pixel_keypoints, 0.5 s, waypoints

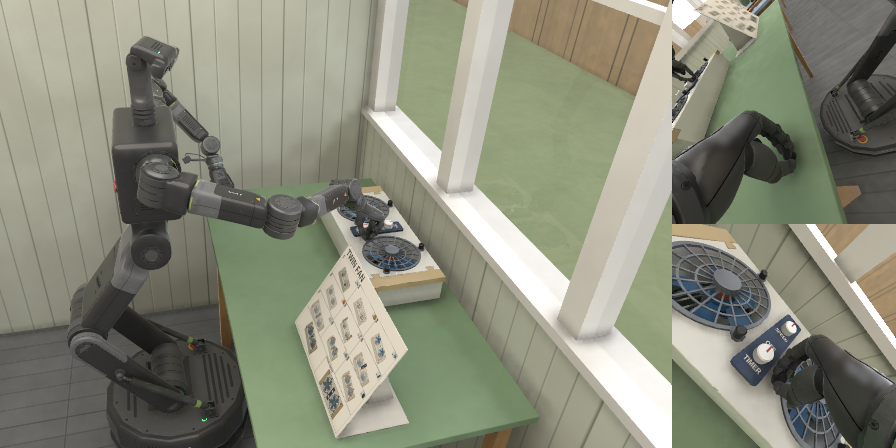R 105 36 1964, -5 87 49, 85 -23 48, 7, tips 14 34 124, 25 55 125, 6 58 124, -10 43 56, -22 42 51. L -446 -75 2257, -7 83 55, -52 -50 69, 13, tips 15 -30 125, 24 -57 126, 7 -58 126, -10 -40 66, -21 -40 59. Base. Camera 2006, 6 -84 -54

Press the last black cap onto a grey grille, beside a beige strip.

R533465499528514500533512498t505522492i497488495m500492497r500500500l501500500 L382428500383467499385471502t502480494i499506497m499509496r500500495l500500497 B500500500
